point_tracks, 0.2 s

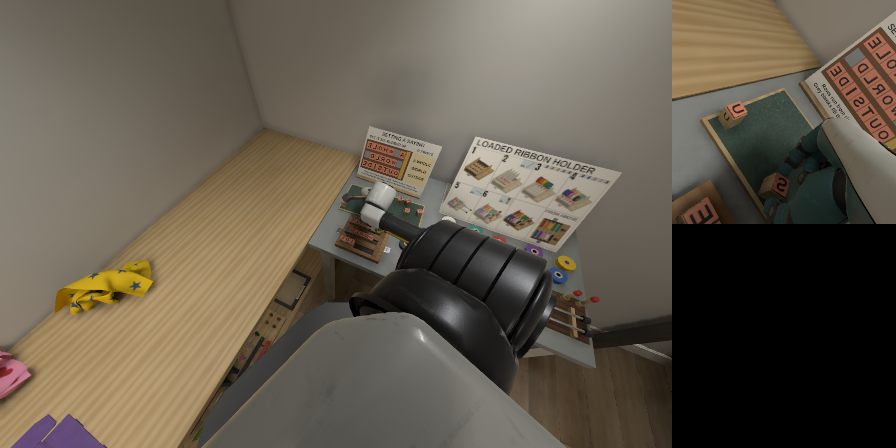R 117 -61 891, 0 56 83, -4 -82 56, 13, tips 15 27 124, 15 67 125, 6 44 74, -10 40 66, -21 39 59. Base. Head -44 55. Camera 737, 0 -57 -82
0: (368.1, 186.7, 0.792)
1: (364.8, 211.0, 0.882)
2: (363.9, 204.5, 0.900)
3: (0.015, 0.027, 0.124)
4: (0.015, 0.067, 0.125)
5: (0.006, 0.044, 0.074)
6: (-0.010, 0.040, 0.066)
7: (-0.021, 0.039, 0.059)
base: (0.000, 0.000, 0.000)
head: (-0.775, 0.966)

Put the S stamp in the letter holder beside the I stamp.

0: (368.1, 186.7, 0.791)
1: (364.7, 210.7, 0.882)
2: (363.9, 204.8, 0.899)
3: (0.015, 0.030, 0.125)
4: (0.016, 0.062, 0.125)
5: (0.006, 0.044, 0.073)
head: (-0.772, 0.965)
